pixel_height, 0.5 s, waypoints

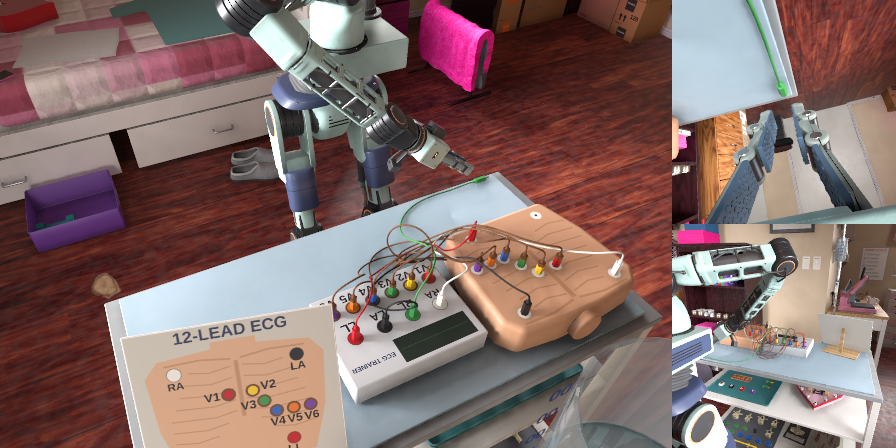R 300 773 1015, 71 62 33, -43 1 90, 21. Base. Camera 860, 0 69 72, 100 0 0

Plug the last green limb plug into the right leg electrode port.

R460170063501500499500 B500500500
